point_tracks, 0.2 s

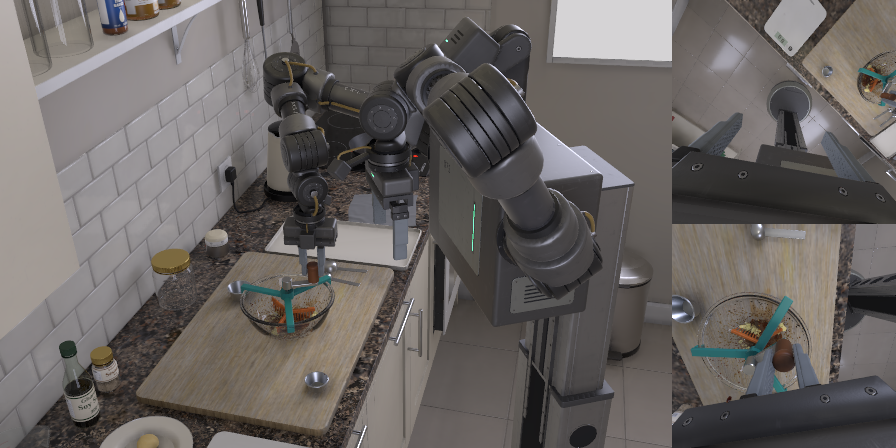R -51 100 1683, 4 87 49, 99 3 -14, 26. L 85 15 1212, 5 88 48, -21 -46 86, 110. Base. Camera 1063, -5 -88 -48
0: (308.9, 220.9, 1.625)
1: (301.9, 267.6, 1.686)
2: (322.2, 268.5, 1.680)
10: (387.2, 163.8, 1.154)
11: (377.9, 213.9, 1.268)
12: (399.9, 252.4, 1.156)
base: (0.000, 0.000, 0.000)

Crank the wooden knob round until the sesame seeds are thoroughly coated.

0: (302.1, 231.2, 1.585)
1: (301.2, 279.1, 1.644)
2: (310.4, 279.5, 1.641)
10: (387.4, 163.6, 1.154)
11: (378.0, 213.7, 1.268)
12: (400.0, 252.1, 1.156)
